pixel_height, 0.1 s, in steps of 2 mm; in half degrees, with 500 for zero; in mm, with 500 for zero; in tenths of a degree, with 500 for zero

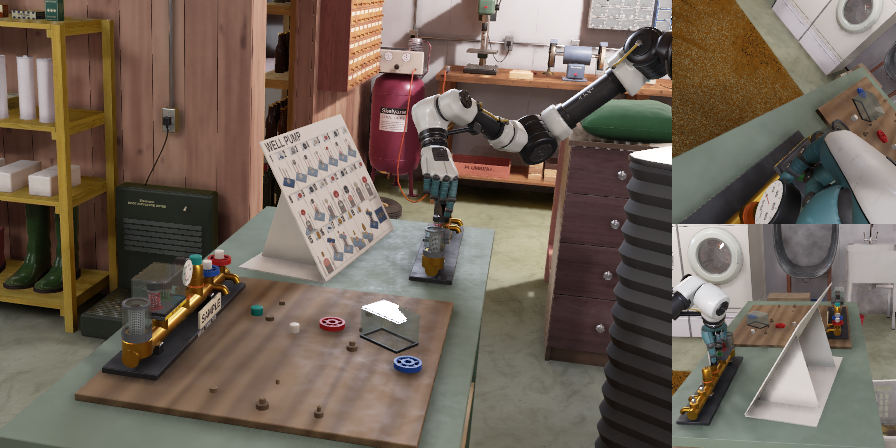R 261 495 1853, -1 100 0, 18 0 -98, 25, tips 13 19 124, 16 75 125, 7 44 63, -10 42 56, -22 41 51. Base. Camera 1482, 1 28 96, 100 -4 0

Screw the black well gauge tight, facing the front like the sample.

R442208494500504500485t507542484i505458482m500500500r500500500l501500500 B500500500
